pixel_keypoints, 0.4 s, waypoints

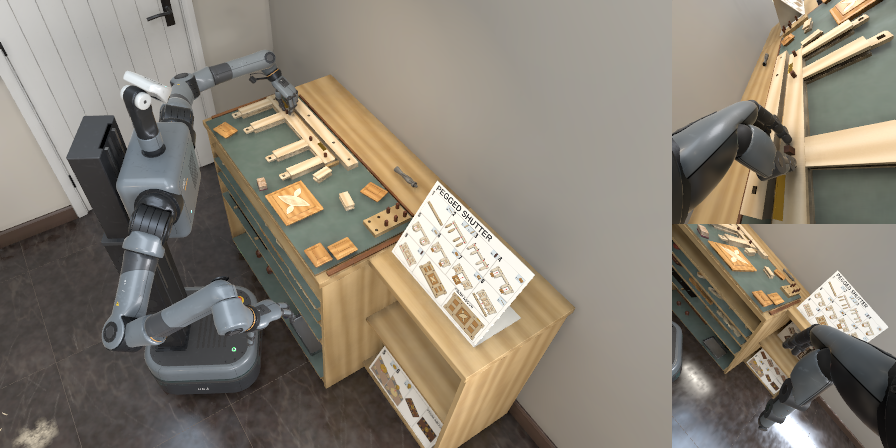R -186 277 1458, 1 65 76, 67 -57 48, 96, tips 17 -13 122, 29 106 123, 6 107 125, -18 107 121. L -203 -478 2260, 3 66 75, -84 -39 38, 10, tips 17 -28 124, 25 -65 125, 6 -44 74, -13 -40 66. Base. Camera 2294, 0 -65 -76

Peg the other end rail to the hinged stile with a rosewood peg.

R426615500t500500500i500500500m500500500r500500500 L448290497447324499455329497t500500500i500499500m500500501r500500500 B500500500
